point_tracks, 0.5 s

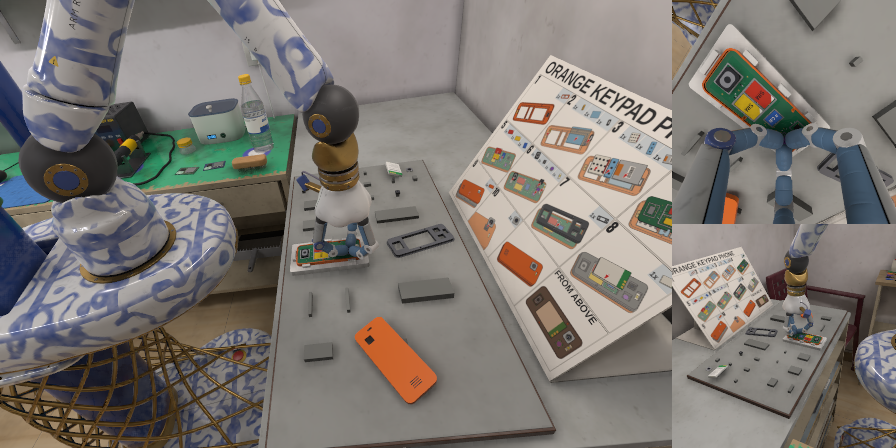R 24 49 605, 12 76 63, 95 -28 16, 4, tips 0 -10 133, 9 5 133, -9 5 132. Base. Camera 453, -12 -77 -63
0: (341.1, 195.4, 0.529)
1: (342.2, 252.4, 0.603)
2: (355.0, 248.3, 0.607)
3: (0.000, -0.010, 0.133)
4: (0.009, 0.005, 0.133)
5: (-0.009, 0.005, 0.132)
base: (0.000, 0.000, 0.000)

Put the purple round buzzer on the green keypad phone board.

0: (341.4, 196.1, 0.531)
1: (343.5, 252.9, 0.604)
2: (354.0, 249.7, 0.608)
3: (0.000, -0.008, 0.131)
4: (0.007, 0.004, 0.131)
5: (-0.006, 0.003, 0.131)
